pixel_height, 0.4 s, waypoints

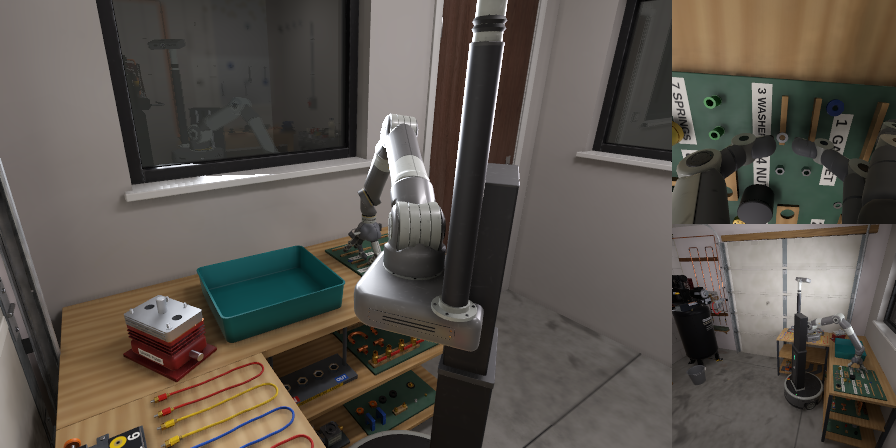R 135 720 1472, 1 100 0, -56 0 83, 18, tips 0 -22 158, 30 123 158, 0 20 160, -30 124 157. Base. Camera 753, 0 35 94, 100 0 0

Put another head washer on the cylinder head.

R367261021500499501499t500500500i500502498m500499500r500500500 B500500500
